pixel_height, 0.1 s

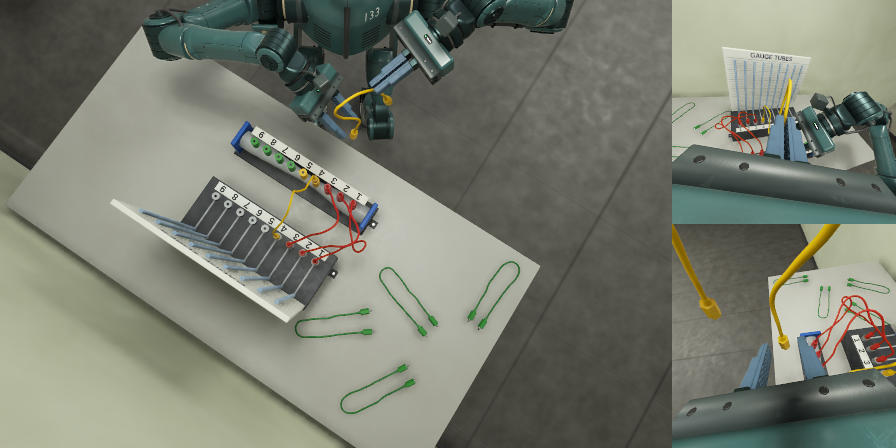R 18 850 327, 63 64 -45, -51 -9 -85, 37. L 74 696 341, -78 35 -52, -56 0 83, 3. Base. Camera 1187, 0 99 13, 100 0 0

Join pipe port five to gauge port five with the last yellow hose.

R345124337500500500497 L378084491500500500497 B500500500
